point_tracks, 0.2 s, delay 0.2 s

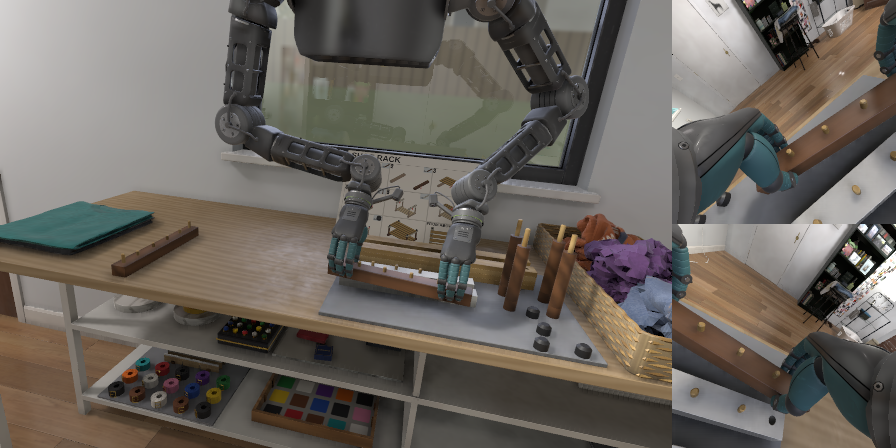R 32 98 876, -8 95 30, -36 25 -90, 31, tips 15 23 124, 21 68 125, 4 69 125, -13 69 122. L 227 135 807, -8 95 30, 37 -25 90, 31, tips 15 -21 124, 21 -66 125, 4 -66 125, -12 -66 122. Base. Camera 426, 8 -95 -31
0: (354.3, 215.4, 0.840)
1: (353.1, 262.6, 0.899)
2: (345.6, 270.7, 0.853)
3: (0.015, 0.023, 0.124)
4: (0.021, 0.068, 0.125)
5: (0.004, 0.069, 0.125)
6: (-0.013, 0.069, 0.122)
10: (454.9, 233.6, 0.771)
11: (446.3, 283.6, 0.830)
12: (443.4, 293.4, 0.785)
13: (0.015, -0.021, 0.124)
14: (0.021, -0.066, 0.125)
15: (0.004, -0.066, 0.125)
16: (-0.012, -0.066, 0.122)
base: (0.000, 0.000, 0.000)

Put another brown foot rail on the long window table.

0: (343.9, 202.3, 0.885)
1: (343.9, 249.6, 0.935)
2: (334.4, 253.3, 0.908)
3: (0.017, 0.043, 0.118)
4: (0.021, 0.056, 0.122)
5: (0.004, 0.065, 0.123)
6: (-0.013, 0.065, 0.121)
10: (428.3, 225.8, 0.763)
11: (423.0, 278.8, 0.813)
12: (414.7, 284.0, 0.786)
13: (0.017, -0.043, 0.119)
14: (0.020, -0.054, 0.122)
15: (0.004, -0.061, 0.123)
16: (-0.012, -0.062, 0.121)
